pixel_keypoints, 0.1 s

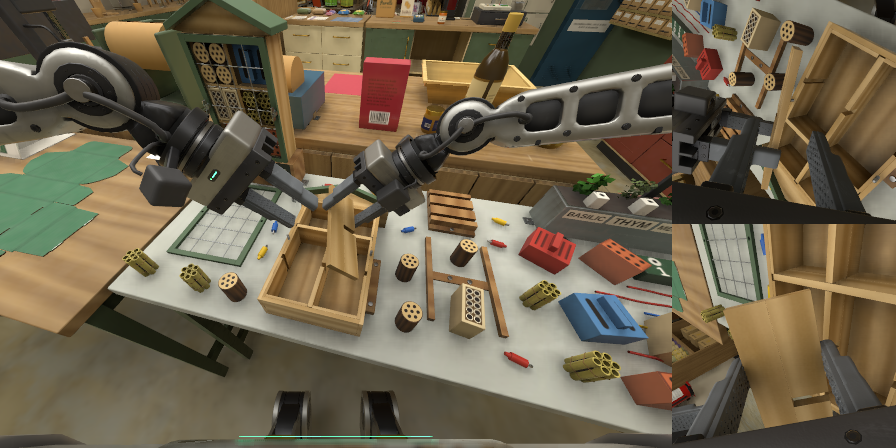R 13 -21 389, -71 46 53, 71 47 53, 57. L -53 -20 308, 71 47 53, -71 46 53, 40. Base. Head 0 49. Camera 441, 0 -66 -75

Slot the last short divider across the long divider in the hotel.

R566420500492466507519494494 L380401515 B500500500 E500500
